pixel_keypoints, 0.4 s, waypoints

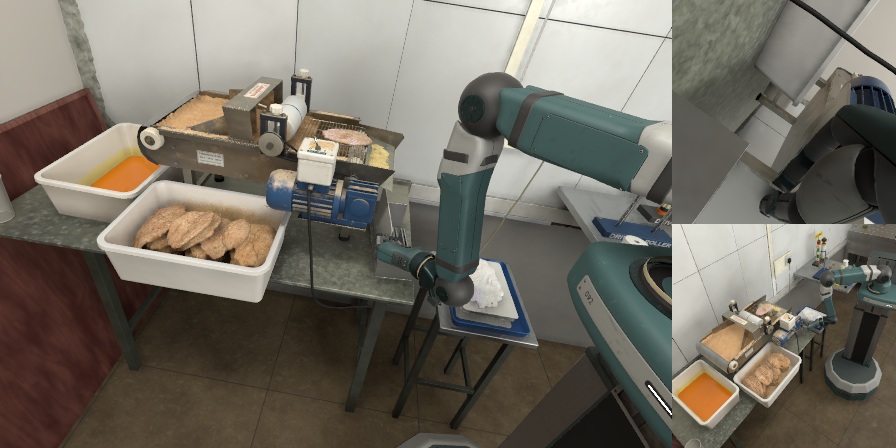R 136 34 930, 5 -45 89, -99 -14 -2, 0, tips 16 41 124, 17 52 125, 6 43 71. Base. Camera 1465, 12 -79 -60

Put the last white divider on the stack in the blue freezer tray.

R558551489558513490550512490t504529486i506472485m500500496 B500500500
